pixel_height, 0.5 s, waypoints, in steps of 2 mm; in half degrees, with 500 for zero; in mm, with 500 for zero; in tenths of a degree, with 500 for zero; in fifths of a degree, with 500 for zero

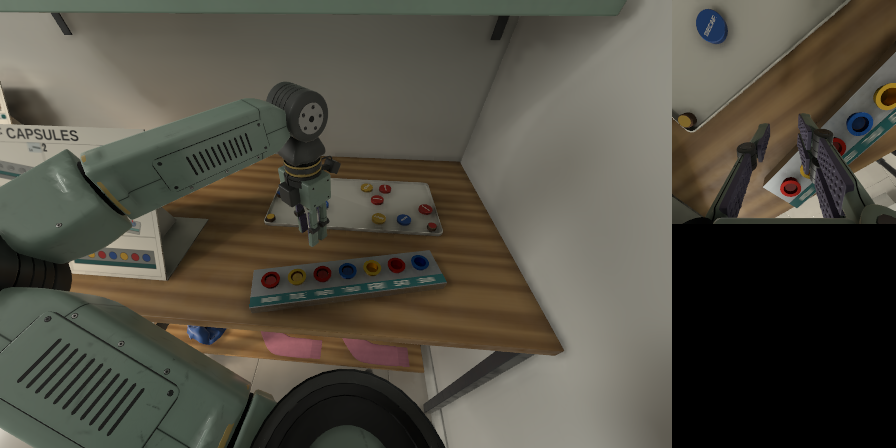R -56 375 364, 0 100 0, 73 0 -68, 34. Base. Head 6 45. Camera 1248, 0 70 71, 100 0 0

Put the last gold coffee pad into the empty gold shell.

R283210436501438501500 B500500500
